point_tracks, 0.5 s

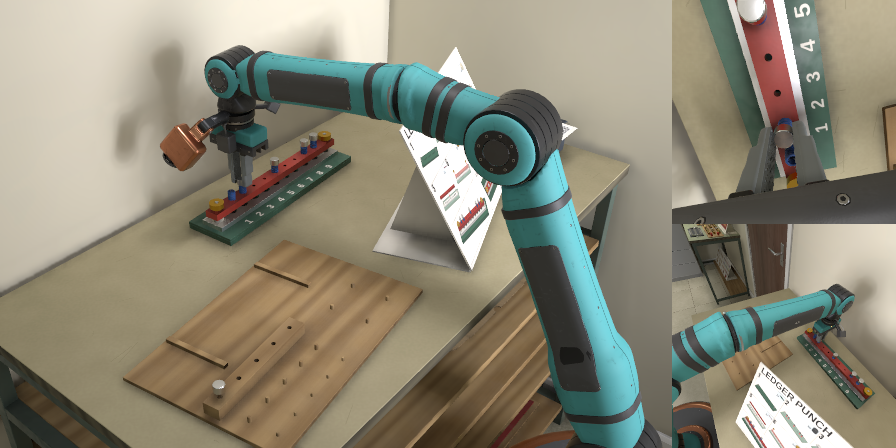R -188 -92 1572, 0 83 55, 82 32 -48, 18. Base. Camera 878, 0 -83 -55
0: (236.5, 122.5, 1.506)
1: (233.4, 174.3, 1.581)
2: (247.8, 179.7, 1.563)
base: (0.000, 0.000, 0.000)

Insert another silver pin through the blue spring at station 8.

0: (236.4, 122.5, 1.506)
1: (230.9, 173.4, 1.585)
2: (250.5, 180.8, 1.560)
